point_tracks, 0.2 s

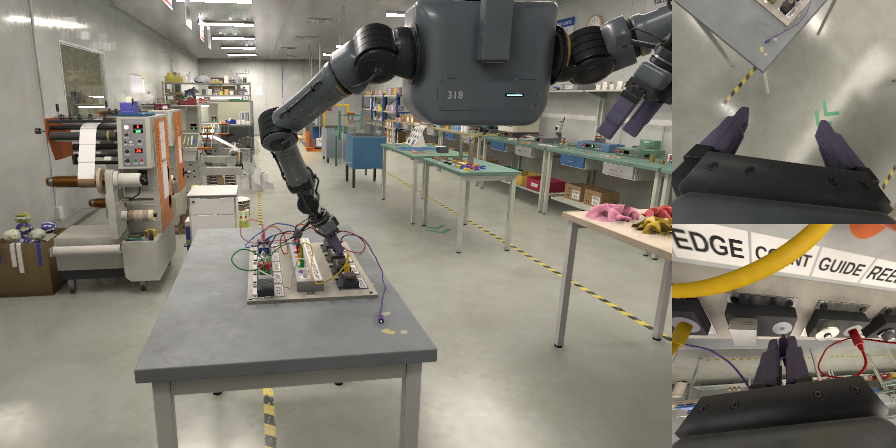R 6 84 1733, 46 76 46, -48 -23 85, 13. L 530 -177 943, -31 74 59, 79 -15 60, 94. Base. Camera 1408, 1 -97 -24
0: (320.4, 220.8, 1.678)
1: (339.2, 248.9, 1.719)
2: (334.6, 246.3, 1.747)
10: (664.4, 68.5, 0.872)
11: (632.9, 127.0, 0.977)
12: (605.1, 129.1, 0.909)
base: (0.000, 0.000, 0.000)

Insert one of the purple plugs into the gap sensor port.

0: (320.0, 223.1, 1.680)
1: (338.5, 250.3, 1.726)
2: (335.7, 248.7, 1.744)
